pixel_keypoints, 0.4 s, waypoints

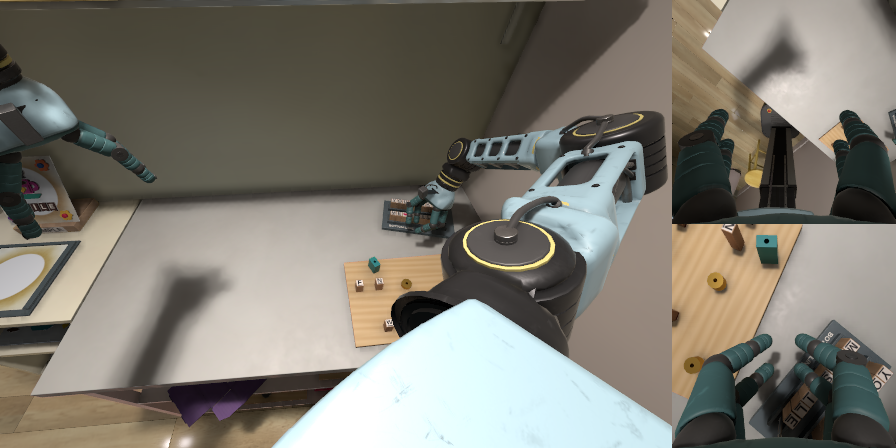R 234 1 757, -36 75 56, -50 -66 57, 23, tips 19 -20 131, 19 19 131, -19 19 131, -19 -19 131. L -320 -41 342, 0 65 76, 68 -56 48, 112, tips 19 66 131, 19 -66 131, -19 -66 131, -19 66 131. Base. Camera 1457, 0 -65 -76

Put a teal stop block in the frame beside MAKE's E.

R583458471574520470562514453t500500500i500500500m500501500r500500500 L164311500305416500190493501 B500500500
